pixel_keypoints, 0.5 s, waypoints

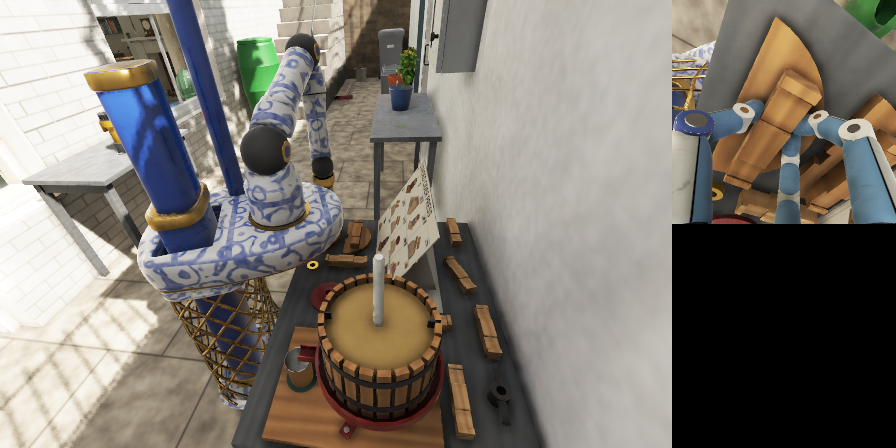R -26 14 1135, 7 81 58, 99 3 -16, 21, tips 0 -28 146, 7 12 141, -7 12 141. Base. Camera 701, -8 -81 -58

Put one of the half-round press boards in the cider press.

R490457485490498485496498487t500529486i485483486m515483486 B500500500
